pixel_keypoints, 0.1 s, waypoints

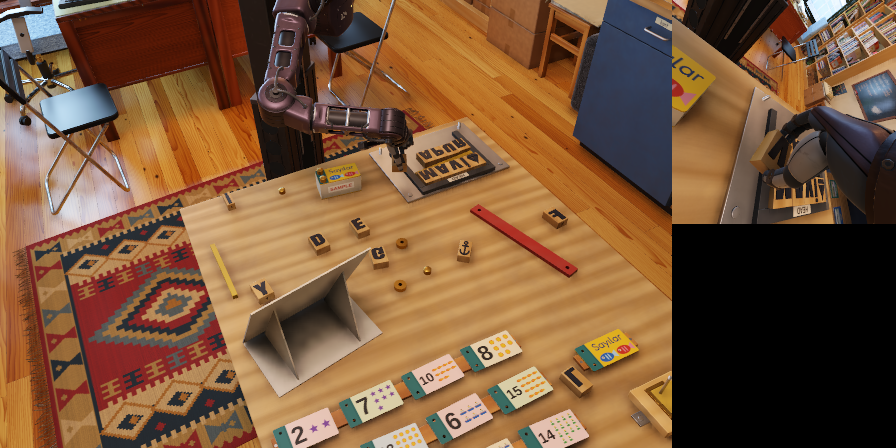R 166 -168 1489, 29 69 66, 4 -70 72, 45, tips 13 9 105, 20 67 105, 5 67 105, -9 35 47, -19 35 43. Base. Camera 1005, -7 -72 -70

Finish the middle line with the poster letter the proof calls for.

R563336512575398519569381511t500515498i500492499m500491498r500500500l500500500 B500500500
